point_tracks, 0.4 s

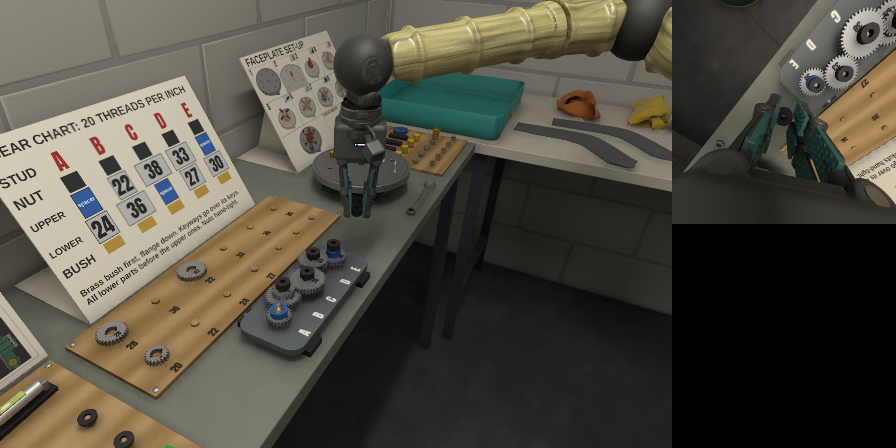R 37 -39 802, -1 84 54, -100 -3 3, 19. Camera 509, 1 -85 -53
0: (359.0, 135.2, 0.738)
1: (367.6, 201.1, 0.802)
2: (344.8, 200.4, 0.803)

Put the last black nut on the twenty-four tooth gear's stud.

0: (327.8, 154.0, 0.671)
1: (332.6, 222.0, 0.740)
2: (322.6, 226.0, 0.730)
